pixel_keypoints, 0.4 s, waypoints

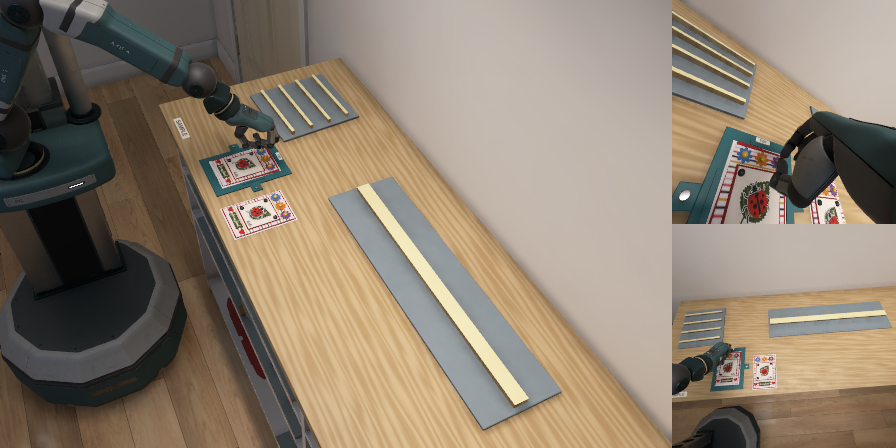R -182 -177 1556, 0 68 73, 100 0 0, 0, tips 17 35 106, 19 55 108, 6 43 69. Base. Camera 1063, 0 -68 -73

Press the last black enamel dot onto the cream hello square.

R417337490418397490426397490t500502499i500498499m500500500 B500500500
